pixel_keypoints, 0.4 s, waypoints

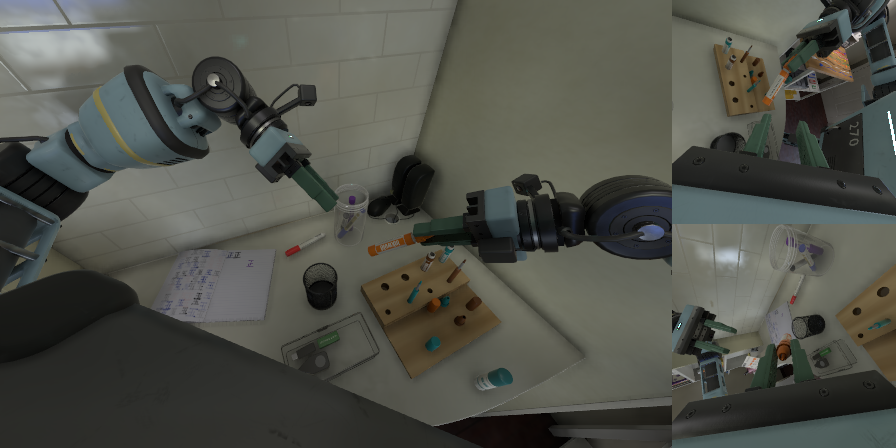R 145 17 365, -73 13 67, 62 53 58, 20. L -12 -39 357, 69 71 17, -7 29 -95, 36. Base. Head 19 48. Camera 572, 0 -67 -74

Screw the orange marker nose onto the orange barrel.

R709513429601493417601507393 L441386504505449429508450445 B499500500 E499500
